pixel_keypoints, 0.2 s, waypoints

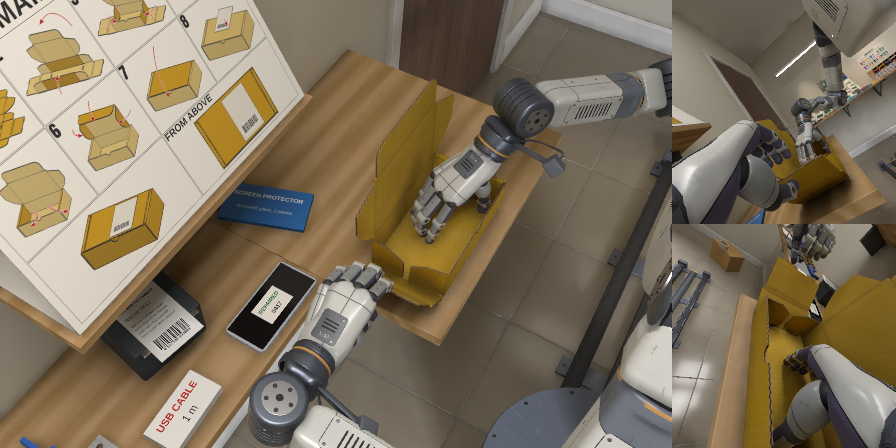R 198 -4 1232, -3 62 78, -85 40 -35, 96, tips 15 -11 122, 21 103 125, 4 103 125, -13 104 121, -27 101 104. L 56 106 1016, 40 -13 91, -33 90 27, 30, tips 15 -24 124, 21 -69 126, 4 -69 125, -12 -70 121, -27 -72 109. Base. Camera 1809, 0 -61 -79

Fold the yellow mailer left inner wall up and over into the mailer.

R627429507641481505592519509t501506501m499498501l500501499 L499679533528665528538624530t500500500i500500500m500501500r500500500l500500500 B500500500
